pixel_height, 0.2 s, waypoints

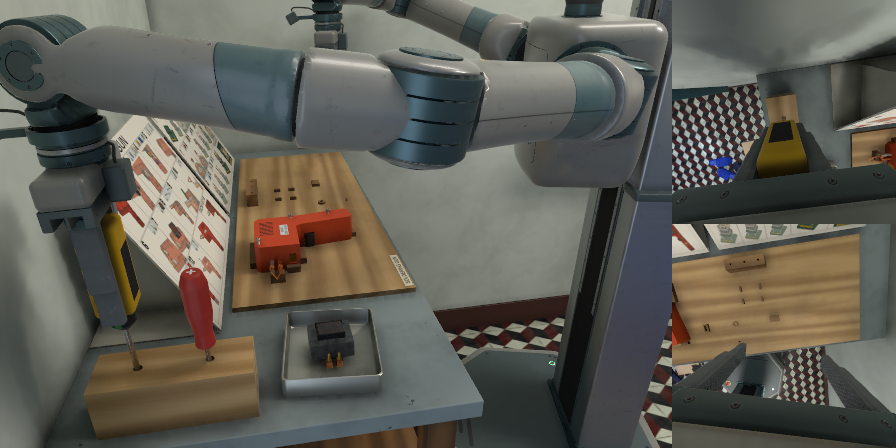R -21 255 1260, 0 100 0, 13 0 99, 128. L -253 308 468, 2 100 1, -16 -1 99, 42. Base. Camera 475, -1 43 90, 100 3 0

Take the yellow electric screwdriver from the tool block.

R330100220500500500500 L108267210499500500490 B501500500
